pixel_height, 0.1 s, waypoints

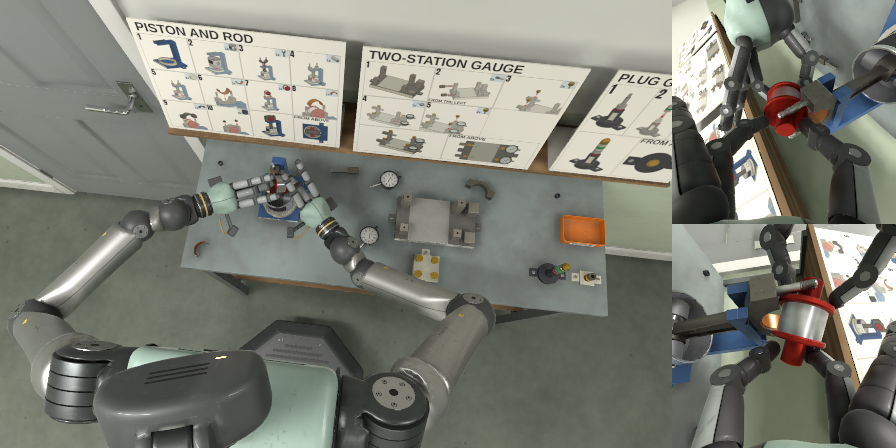R -120 1122 432, -62 -3 78, 6 -100 1, 8, tips 0 -13 145, 23 103 129, 0 12 147, -23 103 129. L -176 1086 408, 87 27 42, -43 84 34, 32, tips 0 26 145, 23 -101 130, 0 -24 146, -23 -101 130. Base. Camera 1307, 0 96 27, 100 0 0

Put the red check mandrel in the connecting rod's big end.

R283185181500498499499t500500500i500500500m500498500r500500500 L264184220500500500486t500491500i500498499m500509500r500499499 B500500500
